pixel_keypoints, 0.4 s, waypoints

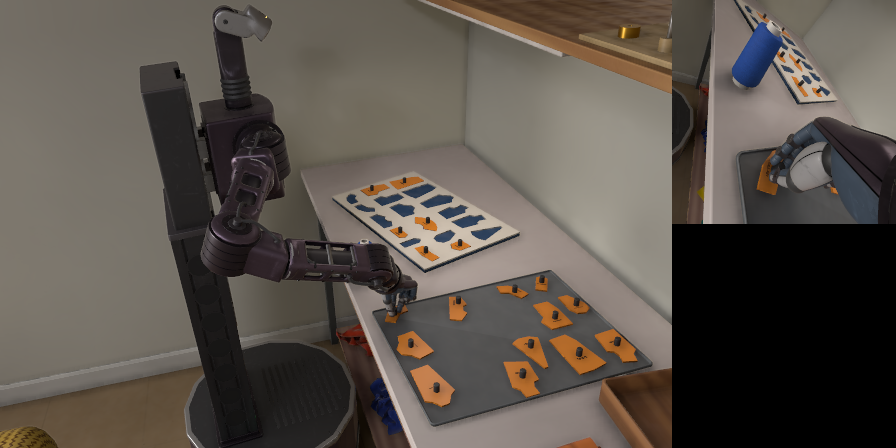R 122 180 1214, 8 87 49, 52 -45 72, 4, tips 13 31 105, 20 46 106, 6 49 106, -9 34 54, -18 33 49. Base. Camera 782, -8 -87 -49

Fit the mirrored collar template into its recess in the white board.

R555535491555610494559604490t501510496i498493498m499494497r500500497l501500497
